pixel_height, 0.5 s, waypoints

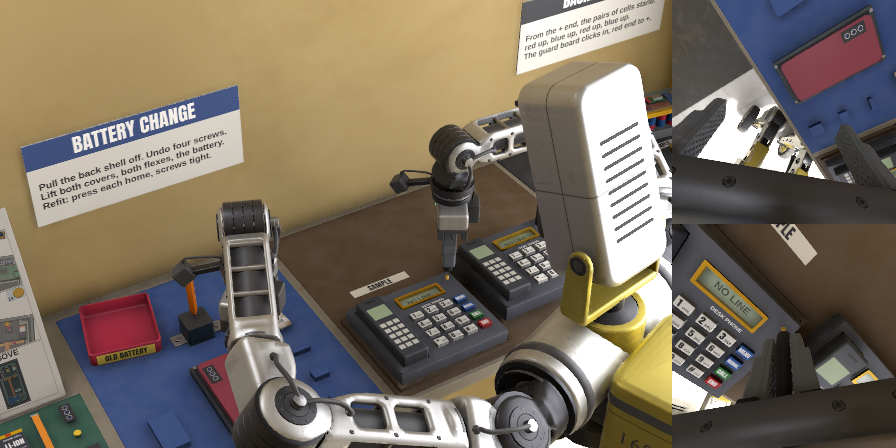R 168 1155 1443, 0 100 0, 3 0 100, 14. L -127 1049 1116, 0 100 0, 23 0 97, 110. Base. Camera 1235, -1 60 80, 100 1 0

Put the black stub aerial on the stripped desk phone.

R446260069500500500486 L253346186 B500500500
